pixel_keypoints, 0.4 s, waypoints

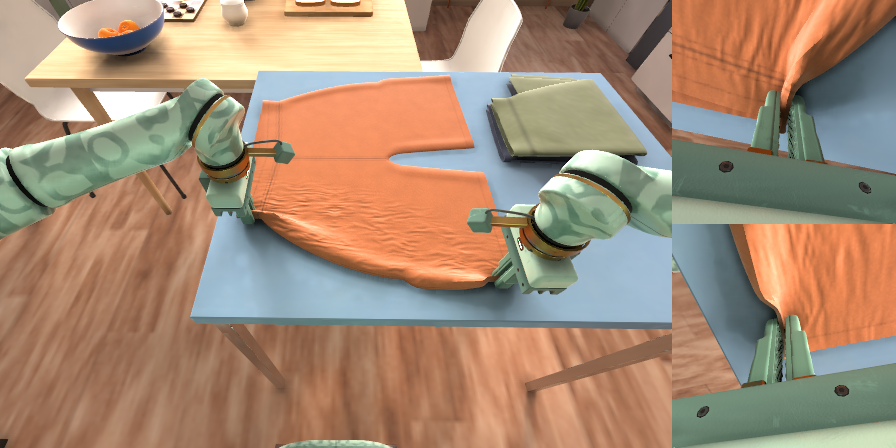R 262 84 502, 0 55 84, 1 -84 55, 5. L -158 -18 573, 1 54 84, -1 84 -54, 9. Base. Head 0 55. Camera 474, 0 -57 -82

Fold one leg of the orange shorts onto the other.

R704519510667590506661563510 L392414509412490510413475505 B500500500
